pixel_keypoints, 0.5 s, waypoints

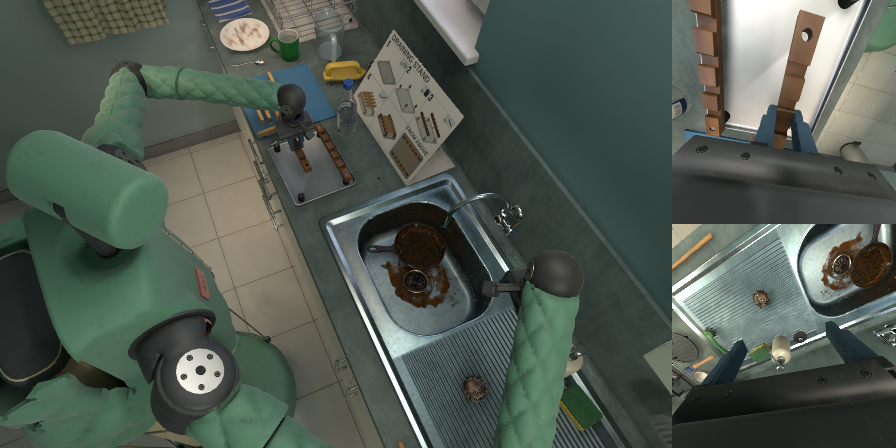R 364 189 951, -1 49 87, -16 -86 48, 110. L -129 -257 1502, 0 48 88, -91 36 -20, 21. Base. Camera 2140, 0 -49 -87

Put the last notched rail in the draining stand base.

R695605500 L460372474460410477466406474 B500500500
